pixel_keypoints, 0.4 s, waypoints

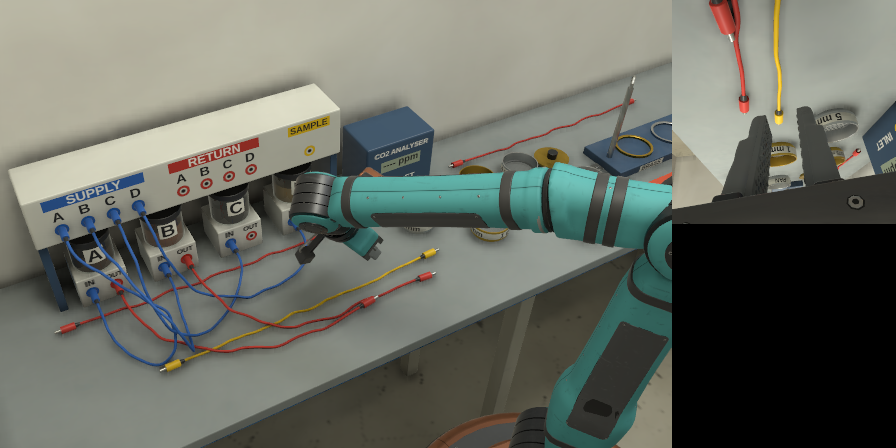R 61 46 1371, 40 36 84, -69 -49 53, 21. Camera 1056, 1 -74 -67

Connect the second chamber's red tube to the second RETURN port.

R548509536578566523568545526
